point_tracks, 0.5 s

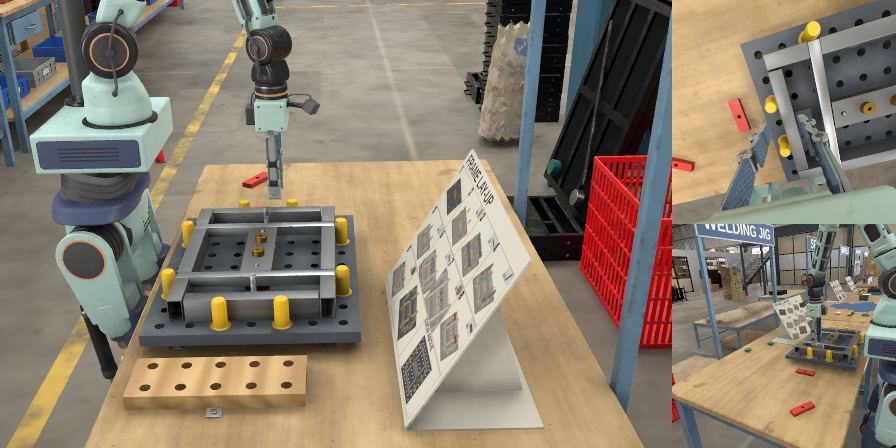R -123 -83 1540, 1 91 41, 0 41 -91, 48. Base. Camera 1523, -2 -91 -42
0: (271.9, 125.8, 1.490)
1: (275.9, 176.6, 1.571)
2: (273.4, 188.7, 1.509)
base: (0.000, 0.000, 0.000)

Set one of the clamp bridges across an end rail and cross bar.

0: (283.0, 135.9, 1.611)
1: (286.1, 182.2, 1.693)
2: (284.3, 193.9, 1.631)
